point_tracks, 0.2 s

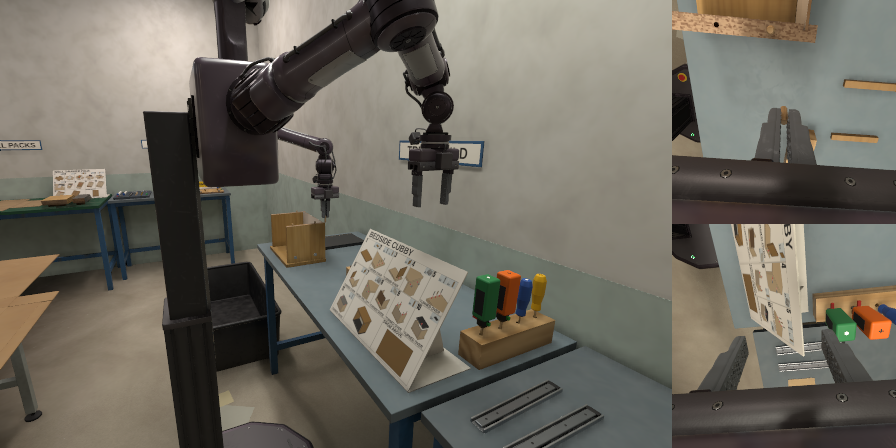R 226 -56 815, 0 97 24, 91 -10 40, 70. L -46 -39 1470, 0 97 24, 91 -10 40, 6. Base. Camera 556, 0 -97 -24
0: (433.5, 147.9, 0.786)
1: (414.3, 200.9, 0.797)
2: (444.8, 198.2, 0.833)
10: (324.1, 186.0, 1.441)
11: (327.1, 213.6, 1.475)
12: (321.6, 214.1, 1.465)
base: (0.000, 0.000, 0.000)

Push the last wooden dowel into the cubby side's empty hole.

0: (433.5, 147.9, 0.786)
1: (414.4, 200.9, 0.797)
2: (444.8, 198.2, 0.833)
10: (316.3, 181.8, 1.473)
11: (318.7, 209.0, 1.506)
12: (314.5, 209.3, 1.498)
